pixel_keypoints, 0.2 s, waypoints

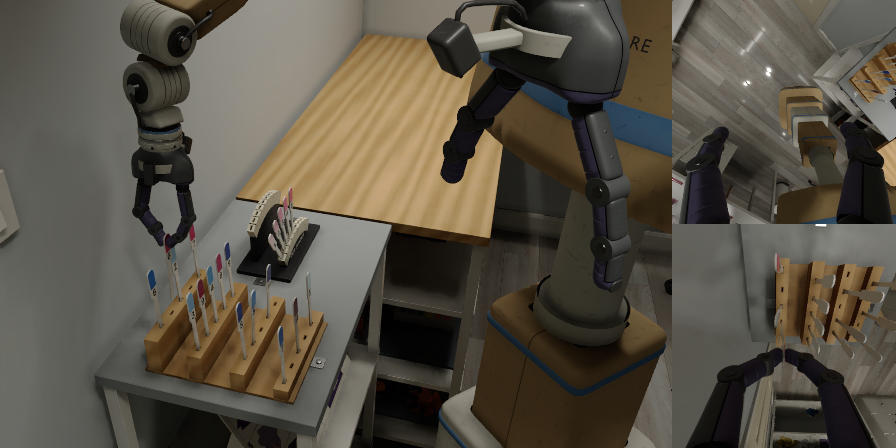R -255 21 989, -5 89 45, 96 16 -21, 0, tips 0 -7 145, 0 5 146. L 127 -9 446, -2 84 55, -50 -48 72, 126, tips 0 75 146, 0 -74 147. Base. Camera 770, 2 -84 -54

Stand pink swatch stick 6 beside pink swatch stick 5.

R386353589382456585394458585t500514493i500477487 L719218501617412500769563501 B500500501
